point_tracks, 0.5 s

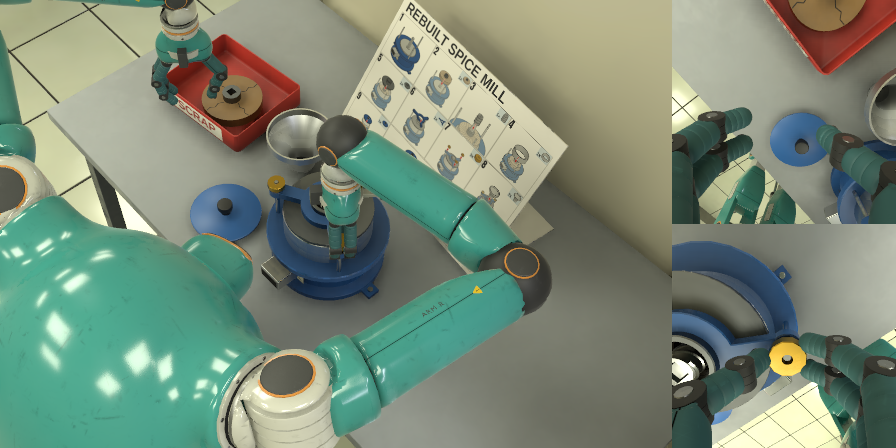R 6 22 1456, -1 57 82, 9 82 -57, 21, tips 0 -18 145, 12 19 146, -12 19 146. L -248 -227 1592, -1 57 82, 100 -5 5, 49, tips 0 34 145, 12 -32 147, -12 -32 146. Base. Camera 1382, 1 -57 -82
0: (340.1, 190.8, 1.358)
1: (337.6, 226.2, 1.468)
2: (340.0, 247.4, 1.445)
3: (0.000, -0.018, 0.145)
4: (0.012, 0.019, 0.146)
5: (-0.012, 0.019, 0.146)
10: (182.1, 40.0, 1.493)
11: (210.8, 90.0, 1.593)
12: (170.7, 91.7, 1.590)
13: (0.000, 0.034, 0.145)
14: (0.012, -0.032, 0.147)
15: (-0.012, -0.032, 0.146)
base: (0.000, 0.000, 0.000)

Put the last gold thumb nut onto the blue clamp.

0: (340.3, 191.8, 1.357)
1: (346.2, 234.1, 1.459)
2: (332.0, 241.0, 1.452)
3: (0.000, -0.006, 0.141)
4: (0.012, 0.010, 0.143)
5: (-0.012, 0.011, 0.144)
10: (182.1, 40.0, 1.492)
11: (211.0, 90.0, 1.593)
12: (170.5, 91.7, 1.590)
14: (0.012, -0.032, 0.146)
